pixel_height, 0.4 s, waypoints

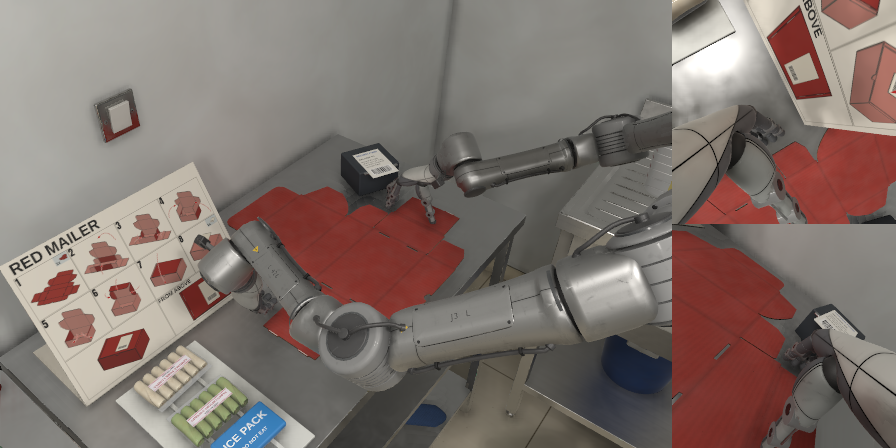R 194 983 1226, 0 100 -6, -78 4 62, 104, tips 9 -10 133, 25 112 135, 6 112 135, -11 113 131. L -137 922 943, 45 31 84, 24 -95 22, 104, tips 9 10 133, 25 -112 135, 7 -113 135, -11 -113 131. Base. Camera 1001, 0 64 77, 100 -1 0

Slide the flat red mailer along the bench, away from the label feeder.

R413212017499500499500t500500500i500500500m500500500r500500500 L272276071t500500500 B500500500
